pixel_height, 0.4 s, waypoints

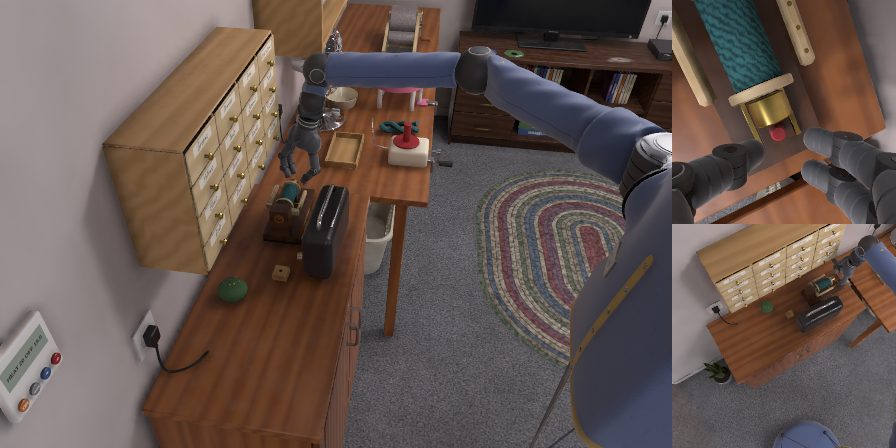R -119 965 1428, -21 98 1, -80 -17 58, 32, tips 0 -28 176, 15 26 178, -15 27 178. Camera 1074, 0 63 77, 100 0 0

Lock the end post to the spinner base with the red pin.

R299167131474513515518t500491500i500509500m500509500
